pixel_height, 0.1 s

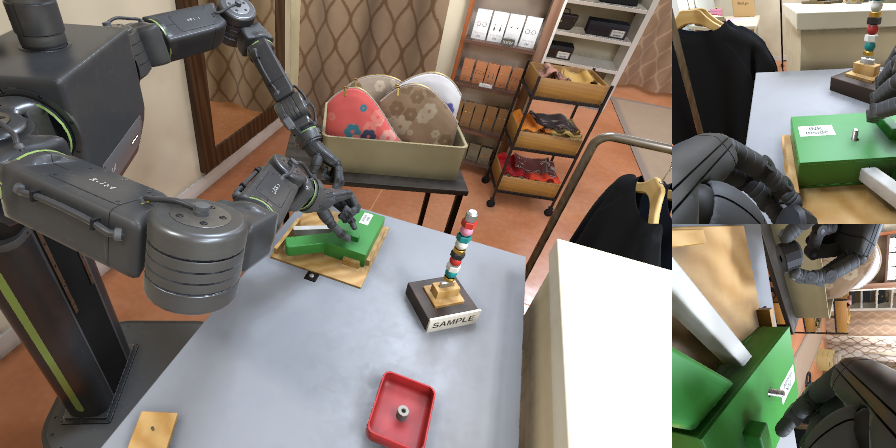R 68 521 629, 62 75 -24, 36 1 93, 14, tips 13 21 104, 13 60 105, 6 36 62, -8 34 55, -18 33 50. L 13 534 782, -8 78 -62, -99 -1 12, 18, tips 13 -24 104, 20 -55 105, 5 -54 105, -8 -36 47, -18 -35 43. Base. Camera 585, 5 63 78, 100 -8 0

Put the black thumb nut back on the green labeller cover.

R347225097502500500487t501506499i501495499m500500499r500500499l500500499 L325178087501499500485t502489497i499508498m500503499r500500500l501501501 B500500500
